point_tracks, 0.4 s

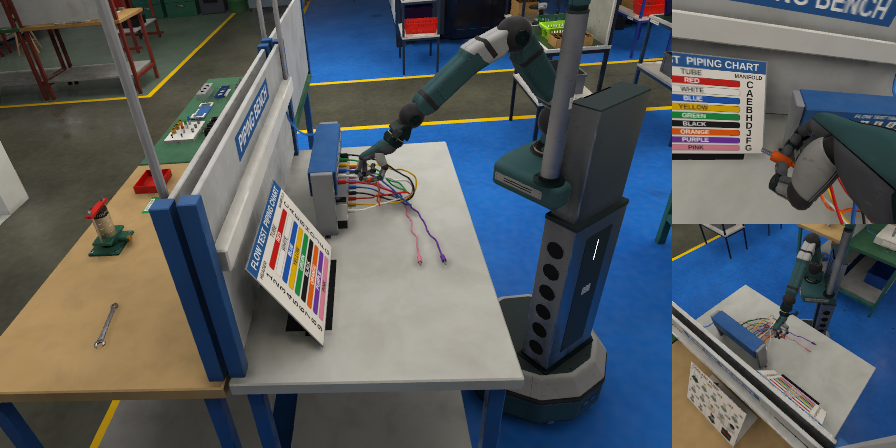R 104 -124 1515, -6 100 6, -88 -9 47, 1, tips 18 34 106, 19 57 107, 7 45 62. Base. Camera 964, -9 -83 -55
0: (371.5, 143.1, 1.508)
1: (372.0, 182.7, 1.510)
2: (365.7, 182.4, 1.521)
3: (0.018, 0.034, 0.106)
4: (0.019, 0.057, 0.107)
5: (0.007, 0.045, 0.062)
base: (0.000, 0.000, 0.000)

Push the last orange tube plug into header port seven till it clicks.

0: (369.4, 130.7, 1.584)
1: (367.7, 168.0, 1.579)
2: (363.1, 168.0, 1.594)
3: (0.021, 0.054, 0.095)
4: (0.022, 0.040, 0.096)
5: (0.007, 0.045, 0.063)
